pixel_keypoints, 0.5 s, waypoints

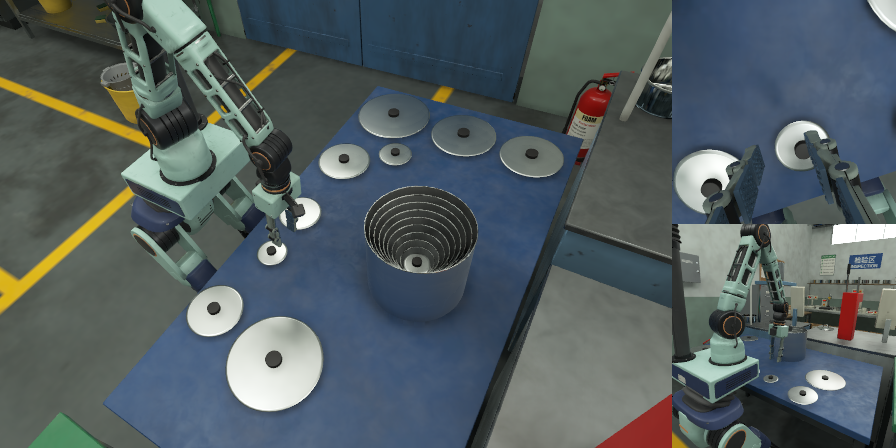R -129 19 1113, 0 59 81, -60 65 -47, 45. Base. Camera 971, -9 -63 -77

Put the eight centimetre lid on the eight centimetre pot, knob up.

R425482547440510543423535545 B500500500
